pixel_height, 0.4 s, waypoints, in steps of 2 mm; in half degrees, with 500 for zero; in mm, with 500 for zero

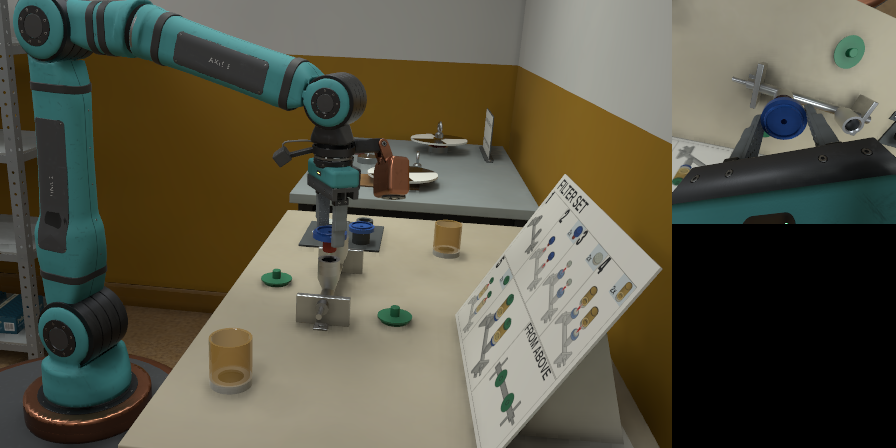R 4 353 1069, 0 100 0, -39 0 92, 56. Camera 1273, 1 30 95, 100 -4 0

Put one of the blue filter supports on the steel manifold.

R329244450500500500492
